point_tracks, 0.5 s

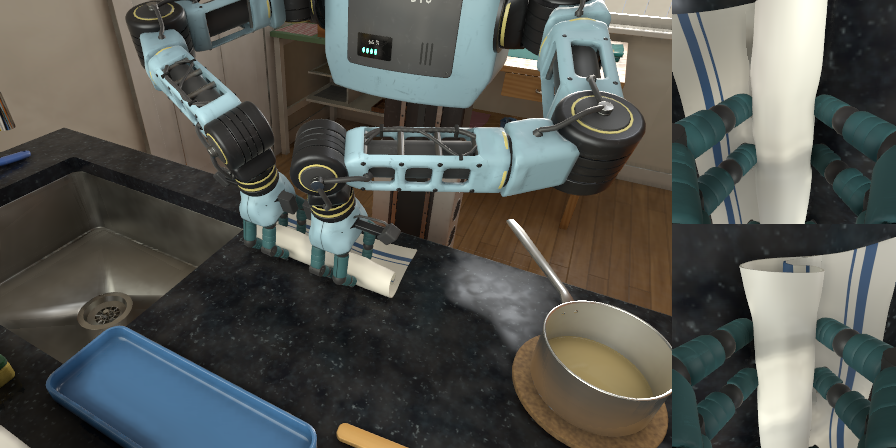R -88 21 749, 16 61 78, 50 -73 47, 34, tips 19 -25 131, 19 26 131, -19 26 131, -19 -25 131. L 19 59 696, 16 61 77, -49 73 -48, 34, tips 19 25 131, 19 -25 131, -19 -25 131, -19 25 131. Base. Camera 485, 1 -81 -58
0: (261.2, 187.3, 0.655)
1: (272.7, 248.2, 0.736)
2: (290.7, 223.8, 0.761)
3: (0.019, -0.025, 0.131)
4: (0.019, 0.026, 0.131)
5: (-0.019, 0.026, 0.131)
6: (-0.019, -0.025, 0.131)
10: (334.3, 211.9, 0.603)
11: (338.7, 275.2, 0.683)
12: (355.5, 248.3, 0.708)
13: (0.019, 0.025, 0.131)
14: (0.019, -0.025, 0.131)
15: (-0.019, -0.025, 0.131)
16: (-0.019, 0.025, 0.131)
base: (0.000, 0.000, 0.000)

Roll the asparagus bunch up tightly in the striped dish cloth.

0: (295.1, 162.7, 0.715)
1: (276.6, 235.5, 0.736)
2: (290.5, 230.4, 0.770)
3: (0.019, -0.017, 0.129)
4: (0.019, 0.014, 0.128)
5: (-0.019, 0.014, 0.128)
6: (-0.019, -0.014, 0.128)
10: (364.6, 184.1, 0.663)
11: (343.6, 262.2, 0.684)
12: (355.1, 255.6, 0.717)
13: (0.019, 0.017, 0.129)
14: (0.019, -0.014, 0.128)
15: (-0.019, -0.014, 0.128)
16: (-0.019, 0.014, 0.128)
